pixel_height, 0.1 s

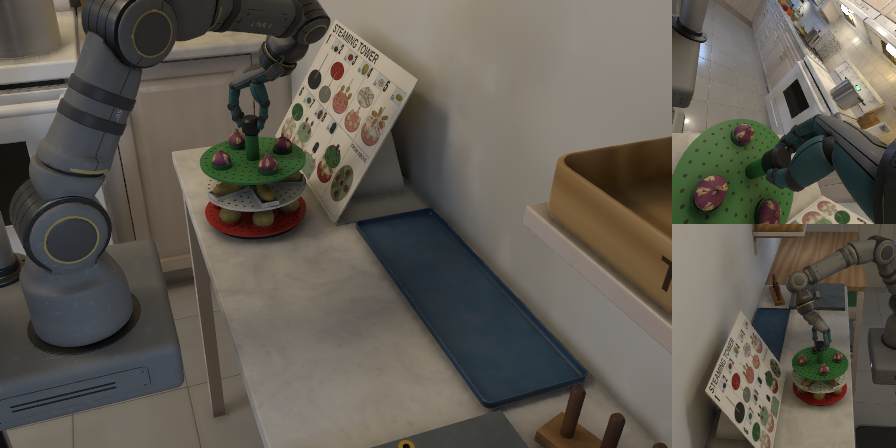R -147 447 1059, 0 100 0, -89 0 46, 23, tips 10 21 104, 18 57 105, 3 56 105. Base. Camera 639, 0 53 85, 100 -1 0

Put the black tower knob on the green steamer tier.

R249121192500571500485t504515496i499487496m500496499 B500500500
